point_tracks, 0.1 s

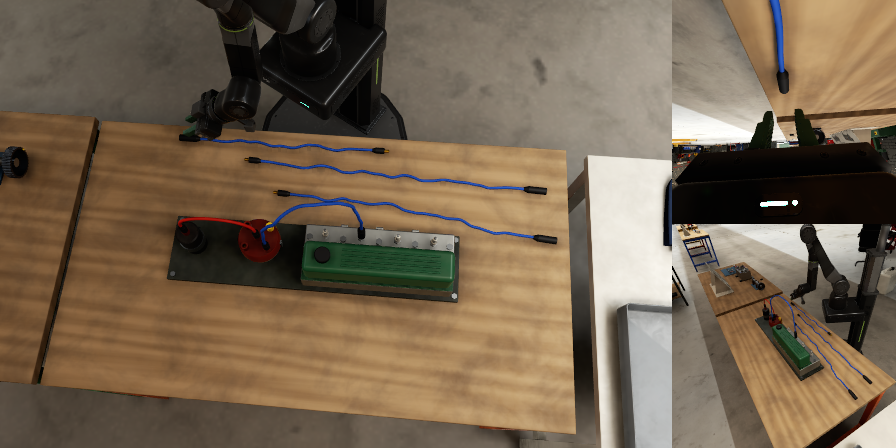R -373 -250 1530, -71 17 69, -8 95 -31, 28. Base. Camera 1434, -4 -32 -95
0: (215.7, 111.1, 1.448)
1: (190.4, 116.5, 1.538)
2: (187.3, 133.5, 1.523)
base: (0.000, 0.000, 0.000)

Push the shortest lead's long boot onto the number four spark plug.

0: (218.7, 115.3, 1.467)
1: (191.8, 119.5, 1.553)
2: (188.8, 136.4, 1.538)
